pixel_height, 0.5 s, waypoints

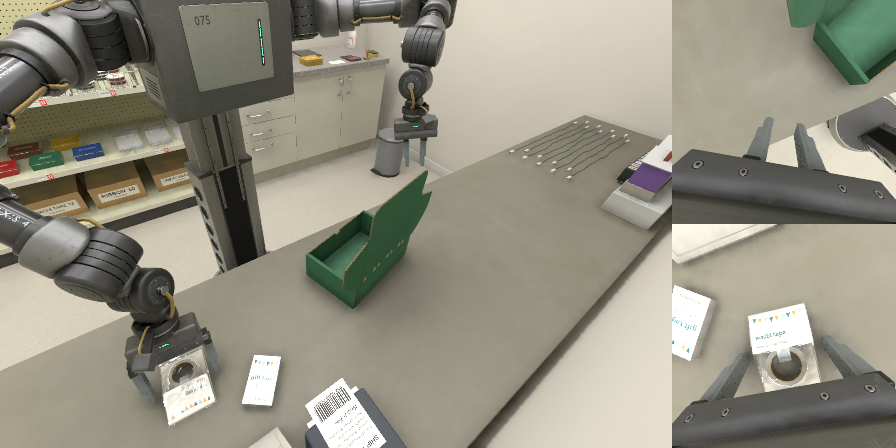R -260 612 231, 18 94 -30, -86 0 -51, 104. L 245 430 766, 17 97 -15, -98 18 9, 31. Camera 630, 3 66 75, 100 -4 0

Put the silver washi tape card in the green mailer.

R184378017500501500475 L413160199
